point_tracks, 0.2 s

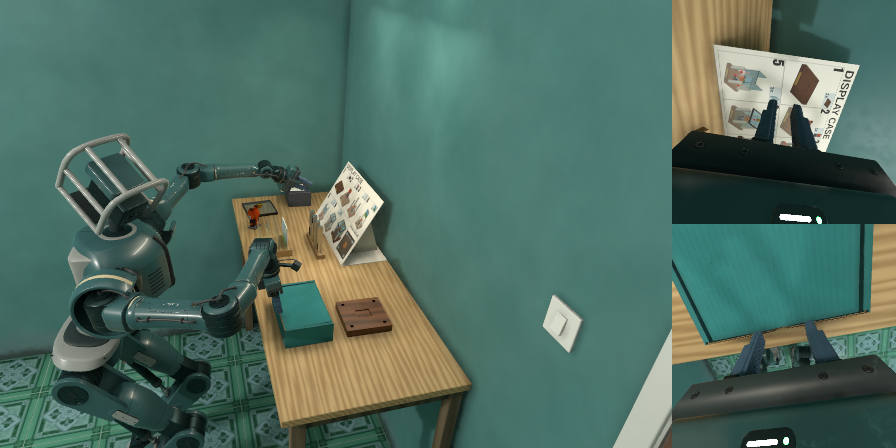R -185 247 1497, 12 85 52, 29 47 -83, 55. L -120 -163 2055, 81 29 52, 51 -77 -38, 20. Base. Camera 1029, 5 -88 -48
0: (268.7, 271.6, 1.434)
1: (273.7, 294.8, 1.528)
2: (278.2, 309.5, 1.466)
10: (282.9, 175.6, 1.992)
11: (309.3, 181.3, 2.047)
12: (304.8, 188.7, 2.062)
base: (0.000, 0.000, 0.000)

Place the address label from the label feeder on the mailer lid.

0: (268.6, 271.5, 1.435)
1: (273.7, 294.7, 1.529)
2: (278.2, 309.4, 1.466)
10: (282.8, 175.6, 1.993)
11: (309.2, 181.3, 2.048)
12: (304.7, 188.7, 2.063)
base: (-0.008, 0.024, 0.031)
